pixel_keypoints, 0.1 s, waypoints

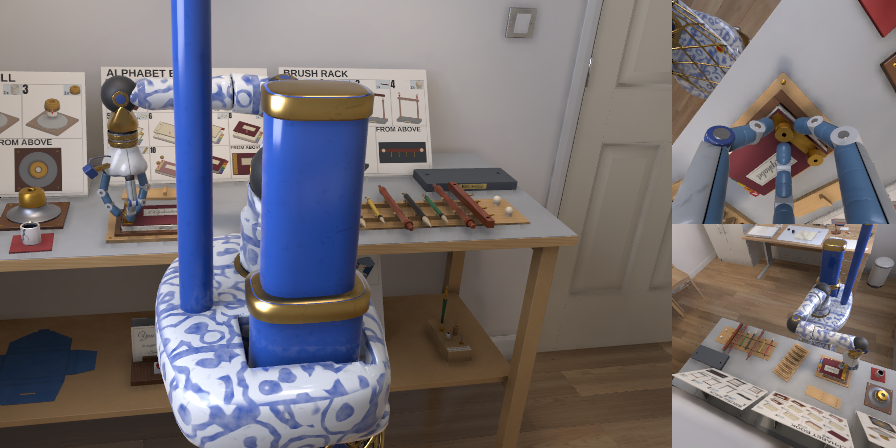R -442 -28 1511, -6 91 42, -47 -40 79, 28, tips 0 -22 147, 19 11 147, -19 11 147. Base. Camera 1476, 6 -91 -41

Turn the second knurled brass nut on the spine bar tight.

R289399500299483506286475495t500500499i499499500m500499500 B500500500
